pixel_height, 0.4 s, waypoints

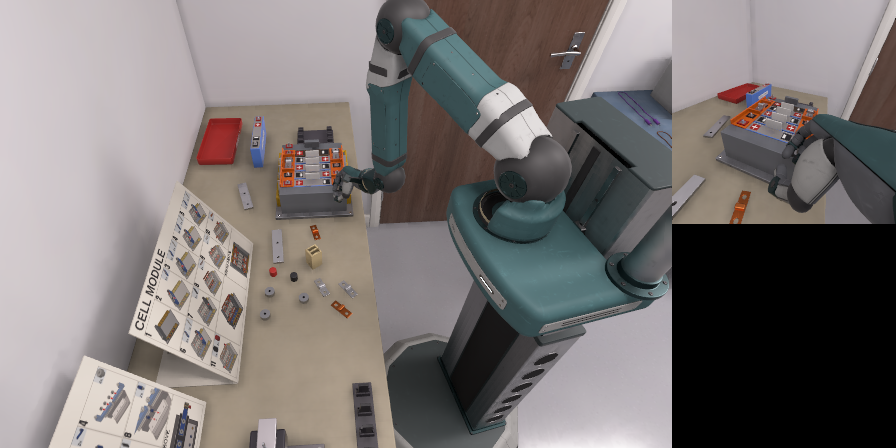R -15 815 858, -57 82 -2, -6 -2 100, 4, tips 18 33 106, 18 61 108, 6 43 74. Base. Camera 936, -1 74 67, 100 1 0

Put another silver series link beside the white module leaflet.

R339159128500509485499t500500500i500500500m500500500 B500500500
